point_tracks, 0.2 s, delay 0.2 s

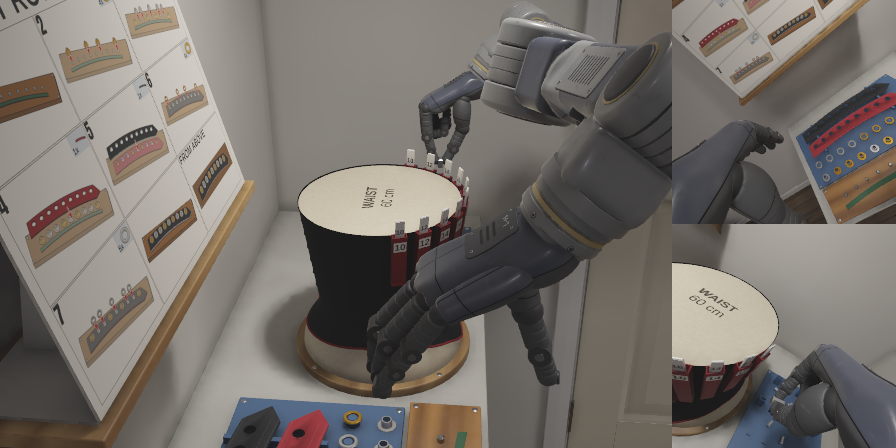R 167 -109 1243, -5 95 30, -99 -7 7, 0, tips 15 37 124, 16 55 126, 6 44 63, -10 42 56, -22 42 51. L 97 106 577, 5 89 46, 99 2 -15, 96, tips 15 12 123, 21 -106 124, 4 -106 125, -13 -107 122, -28 -104 102. Base. Camera 728, -5 -89 -46
0: (446.0, 79.7, 1.207)
1: (445.5, 155.6, 1.243)
2: (432.9, 154.8, 1.244)
3: (0.015, 0.037, 0.124)
4: (0.016, 0.055, 0.126)
5: (0.006, 0.044, 0.063)
6: (-0.010, 0.042, 0.056)
7: (-0.022, 0.042, 0.051)
10: (470.2, 222.7, 0.521)
11: (545.4, 369.7, 0.568)
12: (387.2, 362.1, 0.585)
13: (0.015, 0.012, 0.123)
14: (0.021, -0.106, 0.124)
15: (0.004, -0.106, 0.125)
16: (-0.013, -0.107, 0.122)
17: (-0.028, -0.104, 0.102)
base: (0.000, 0.000, 0.000)

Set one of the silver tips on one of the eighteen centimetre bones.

0: (469.1, 58.1, 1.100)
1: (461.0, 141.7, 1.136)
2: (447.1, 139.3, 1.140)
3: (0.016, 0.046, 0.122)
4: (0.018, 0.046, 0.123)
7: (-0.021, 0.042, 0.051)
10: (470.4, 222.9, 0.521)
11: (545.5, 369.8, 0.568)
12: (387.2, 362.2, 0.585)
